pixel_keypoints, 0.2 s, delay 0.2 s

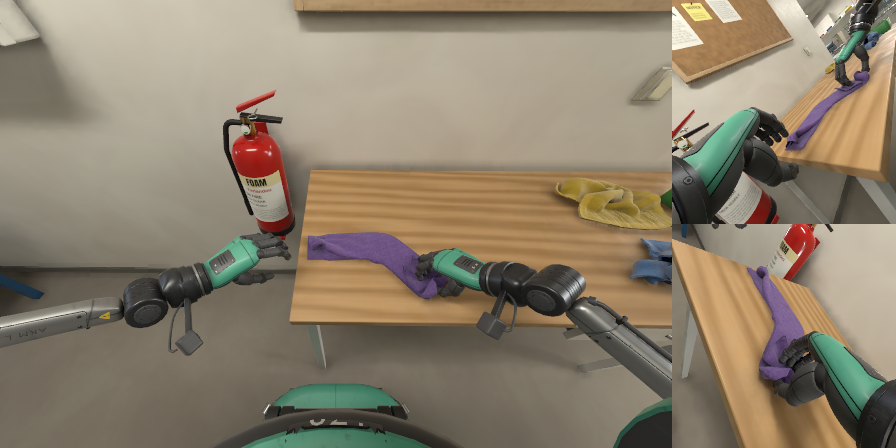R 219 139 515, -7 57 82, -59 -68 42, 27, tips 16 31 122, 21 72 125, 4 75 124, -13 73 122, -27 75 109. L -130 91 492, 47 23 85, -61 79 12, 44, tips 15 -18 124, 21 -77 125, 4 -76 125, -12 -77 121, -27 -78 109. Base. Head 0 43. Camera 1316, 0 -66 -75

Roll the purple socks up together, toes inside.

R619556503600601505583573507t499495502i500496500m500494501r500495500l500495500 L393553499431579500450542499t500500501m500500500r500500500l500500500 B500500500
